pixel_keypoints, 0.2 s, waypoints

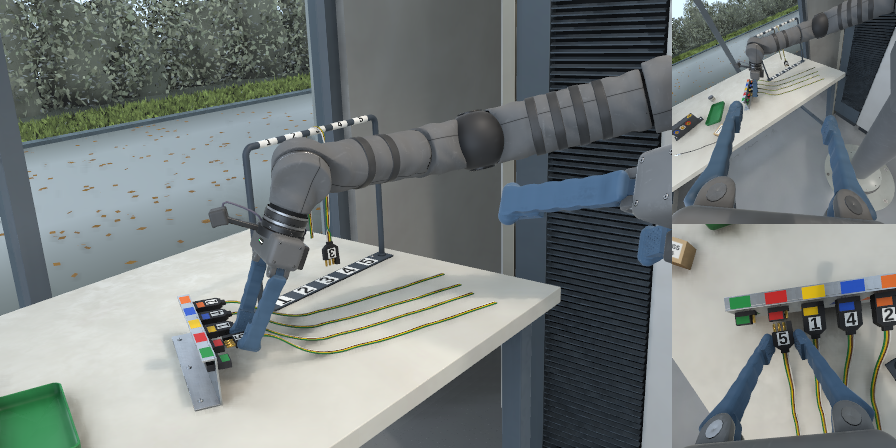R -130 161 1059, -32 94 13, -36 -25 90, 30. L 209 1 612, -30 13 95, 93 26 26, 124. Camera 515, -7 -95 -29

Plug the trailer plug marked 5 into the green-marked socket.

R437549498413667512410659486 L850467501
